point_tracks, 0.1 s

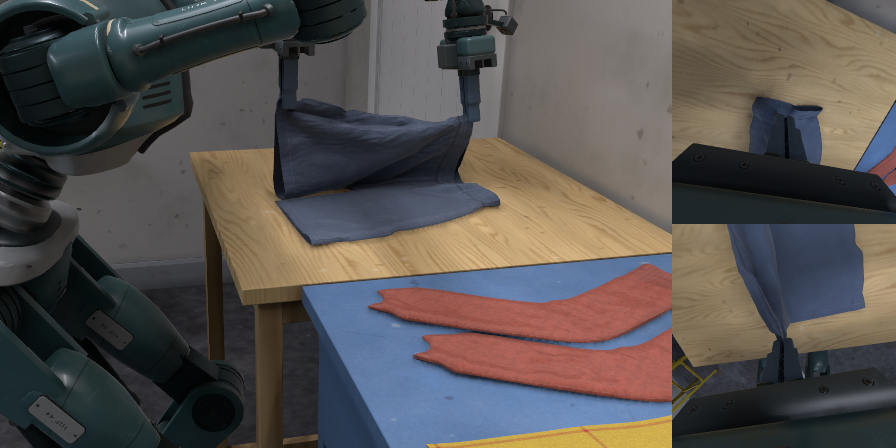R -70 -182 1249, -3 93 37, 31 36 -88, 3. L 216 -175 1362, 10 97 21, 27 18 -95, 2. Base. Camera 1212, 2 -94 -34
0: (287.7, 15.0, 1.205)
1: (284.9, 96.7, 1.260)
2: (289.0, 100.3, 1.239)
10: (465.3, 36.8, 1.336)
11: (473.5, 113.7, 1.351)
12: (467.6, 113.0, 1.372)
base: (0.000, 0.000, 0.000)

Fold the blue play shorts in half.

0: (291.3, 27.3, 1.196)
1: (287.7, 108.4, 1.253)
2: (291.8, 112.5, 1.233)
10: (467.8, 41.6, 1.328)
11: (476.1, 118.8, 1.345)
12: (470.6, 118.0, 1.364)
